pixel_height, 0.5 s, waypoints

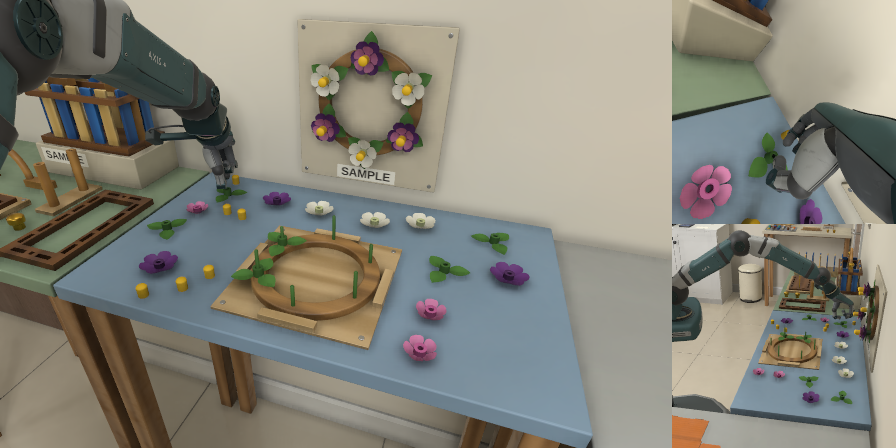R -216 382 770, 11 99 0, -3 0 100, 9, tips 18 30 106, 18 64 108, 6 43 74. Base. Camera 407, 1 52 85, 100 -2 0

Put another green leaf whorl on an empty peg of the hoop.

R229193002500500500499t500500500i500499500m500500500 B500500500
